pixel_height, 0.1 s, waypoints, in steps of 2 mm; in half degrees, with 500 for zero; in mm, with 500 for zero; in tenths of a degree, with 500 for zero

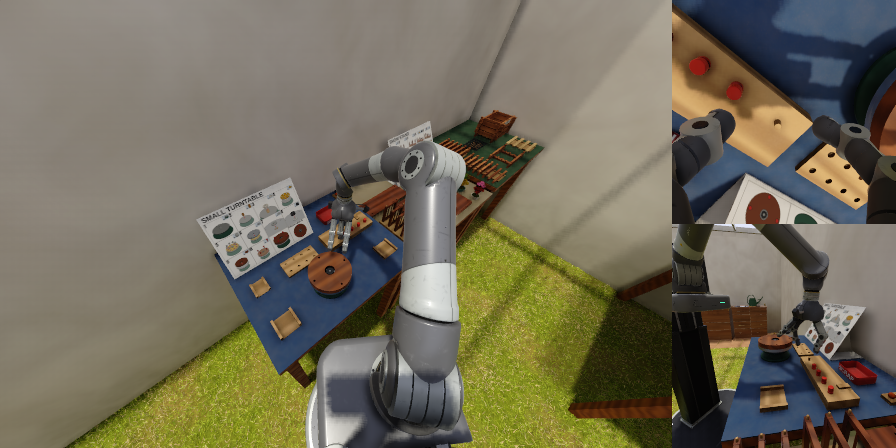R 31 778 645, -2 100 -7, -21 -7 -97, 64, tips 0 -53 176, 30 123 158, 0 34 178, -30 125 157. Base. Camera 1703, 0 75 66, 100 0 0

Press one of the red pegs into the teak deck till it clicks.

R344226450502500500481t500515500i500501499m500495500r500500500
